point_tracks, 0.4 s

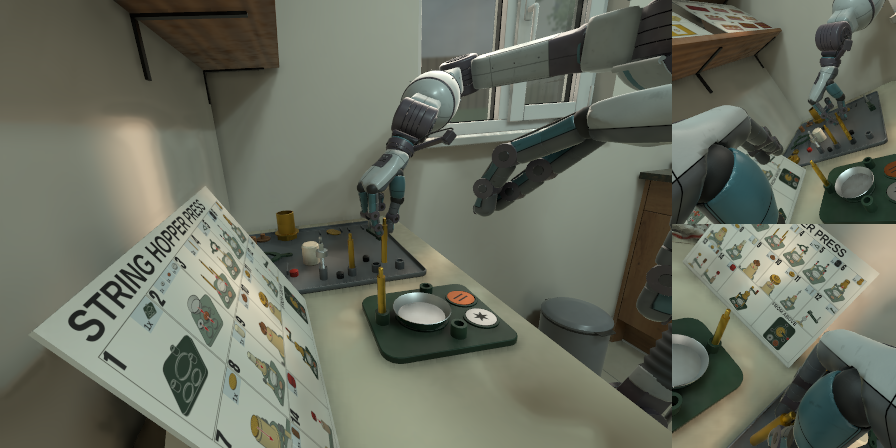R 104 7 675, 7 95 29, -86 21 -47, 2, tips 21 41 153, 25 70 155, 9 55 79. L 206 15 268, -20 77 61, 57 60 -56, 119, tips 21 14 152, 30 -130 154, 6 -130 154. Base. Camera 344, -7 -95 -30
0: (380.1, 172.2, 0.639)
1: (385.3, 225.0, 0.680)
2: (377.7, 227.1, 0.670)
3: (0.021, 0.041, 0.153)
4: (0.025, 0.070, 0.155)
5: (0.009, 0.055, 0.079)
10: (691.2, 104.9, 0.195)
11: (657.9, 298.2, 0.229)
12: (498.0, 197.3, 0.307)
13: (0.021, 0.014, 0.152)
14: (0.030, -0.130, 0.154)
15: (0.006, -0.130, 0.154)
base: (0.000, 0.000, 0.000)

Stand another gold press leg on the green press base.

0: (407.1, 172.3, 0.542)
1: (410.4, 233.7, 0.584)
2: (403.8, 236.5, 0.572)
3: (0.023, 0.049, 0.151)
4: (0.026, 0.060, 0.152)
5: (0.009, 0.055, 0.080)
10: (690.9, 104.5, 0.195)
11: (657.3, 298.1, 0.229)
12: (497.4, 197.0, 0.307)
13: (0.021, 0.013, 0.152)
